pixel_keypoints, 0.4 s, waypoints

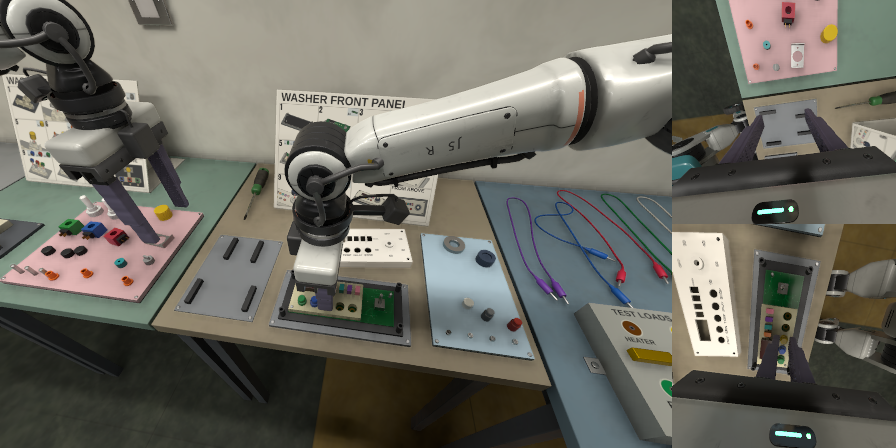R -15 122 441, 0 71 71, -14 70 -70, 17. L -289 -12 443, 0 71 70, 14 -70 70, 77. Base. Camera 451, 0 -71 -70

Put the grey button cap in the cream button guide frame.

R536524440 L289392500345461500311519500 B500500500
